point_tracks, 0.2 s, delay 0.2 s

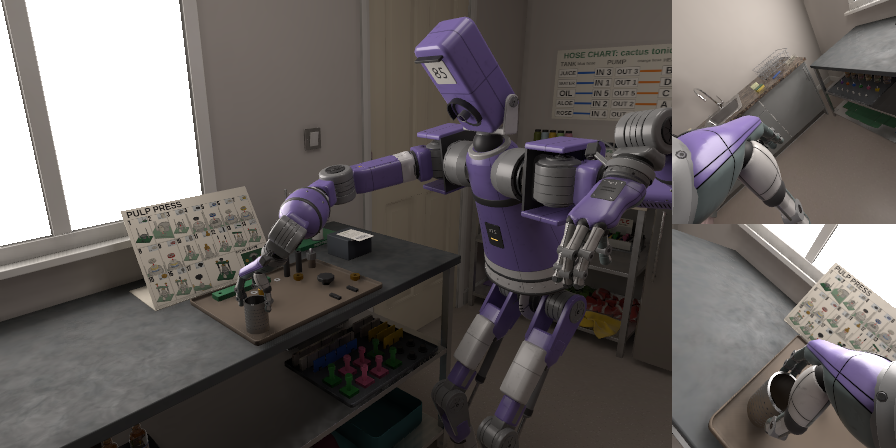R -202 200 1213, 3 96 29, -84 -13 52, 64, tips 15 8 124, 24 88 126, 6 86 126, -10 40 66. L 380 65 737, 3 96 29, 84 -19 52, 96, tips 15 12 123, 21 -106 124, 4 -106 125, -13 -107 122. Base. Camera 611, -3 -96 -29
0: (250.9, 257.9, 1.178)
1: (267.6, 306.2, 1.191)
2: (242.5, 298.9, 1.235)
3: (0.015, 0.008, 0.124)
4: (0.024, 0.088, 0.126)
5: (0.006, 0.086, 0.126)
6: (-0.010, 0.040, 0.066)
10: (593.2, 189.0, 0.702)
11: (604.4, 257.3, 0.767)
12: (561.0, 275.0, 0.707)
13: (0.015, 0.012, 0.123)
14: (0.021, -0.106, 0.124)
15: (0.004, -0.106, 0.125)
16: (-0.013, -0.107, 0.122)
base: (0.000, 0.000, 0.000)

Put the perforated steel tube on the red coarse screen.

0: (250.9, 257.8, 1.178)
1: (266.1, 305.8, 1.194)
2: (243.8, 299.3, 1.233)
3: (0.015, 0.010, 0.124)
4: (0.024, 0.081, 0.126)
5: (0.006, 0.079, 0.126)
6: (-0.010, 0.041, 0.066)
